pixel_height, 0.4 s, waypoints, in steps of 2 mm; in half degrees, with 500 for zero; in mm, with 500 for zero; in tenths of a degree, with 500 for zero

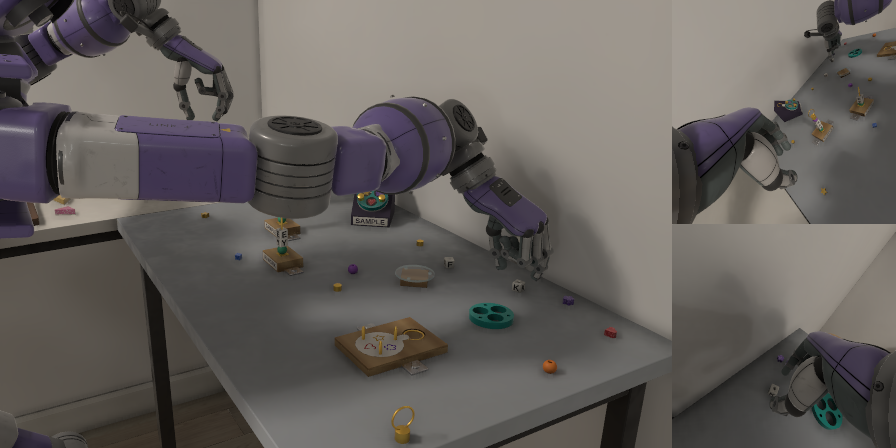R 262 374 864, 12 98 14, 74 0 -67, 23, tips 15 21 124, 15 73 126, 6 43 74, -10 40 66. L -239 212 1185, 0 100 0, -100 0 -9, 31, tips 15 -24 124, 24 -70 125, 7 -70 126, -10 -40 66. Base. Camera 1214, 0 34 94, 100 0 0

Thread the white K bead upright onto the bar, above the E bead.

R518274413500499500492t500505500i500493499m500500500r500500500 L202112501500500500501t500501500i500500500m500500500r500500500 B500500500
